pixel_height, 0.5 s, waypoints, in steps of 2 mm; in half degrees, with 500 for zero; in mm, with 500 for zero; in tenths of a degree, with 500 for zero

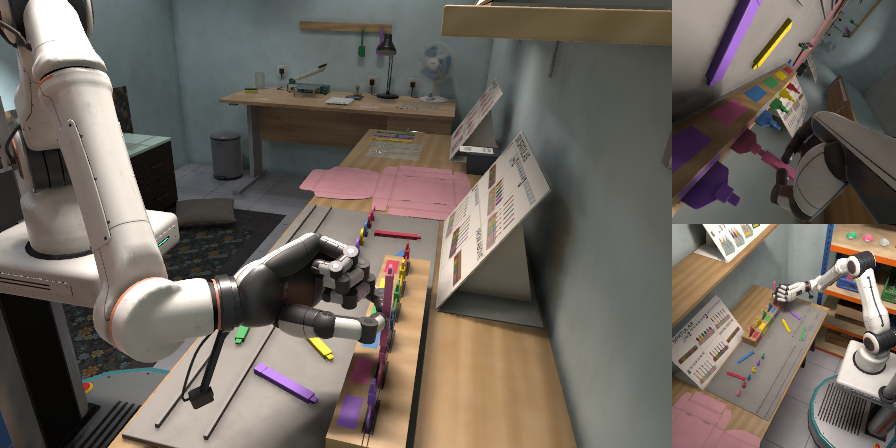R 80 347 489, 97 4 -25, 24 5 97, 1, tips 25 50 155, 26 81 157, 9 64 89, -14 61 79, -31 59 72. Base. Camera 1315, 1 42 91, 100 -3 0

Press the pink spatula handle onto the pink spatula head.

R390314483500500500499t501514494i503488493m500500500r500500500l501500501 B500500500
